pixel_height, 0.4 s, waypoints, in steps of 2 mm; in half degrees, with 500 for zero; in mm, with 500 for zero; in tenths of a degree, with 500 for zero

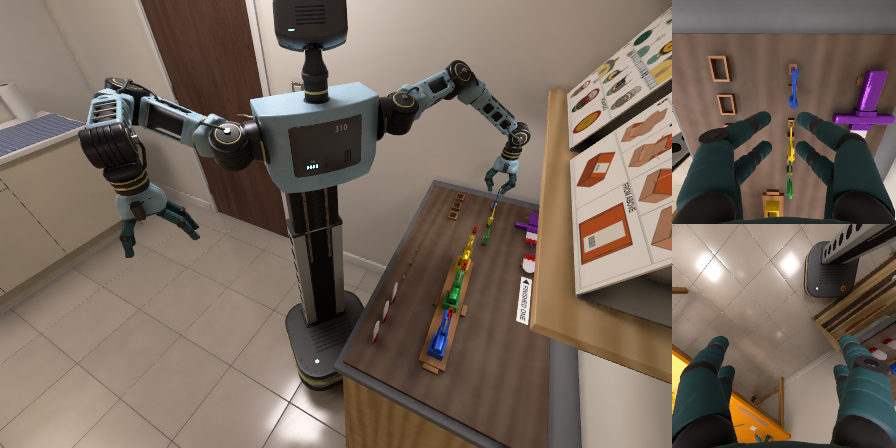R -395 455 485, 0 100 0, 93 0 37, 112, tips 19 -66 131, 19 66 131, -19 66 131, -19 -66 131. L 613 715 1007, -2 100 0, 88 2 -48, 26, tips 19 21 131, 19 -21 131, -19 -22 131, -19 21 131. Base. Camera 1725, -2 66 75, 100 3 0

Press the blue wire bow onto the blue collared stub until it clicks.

R162237635500500500500t500500500i500500500m500500500r500500500 L501185496500500498499t500500500i500500500m500500500r500499500 B500500500
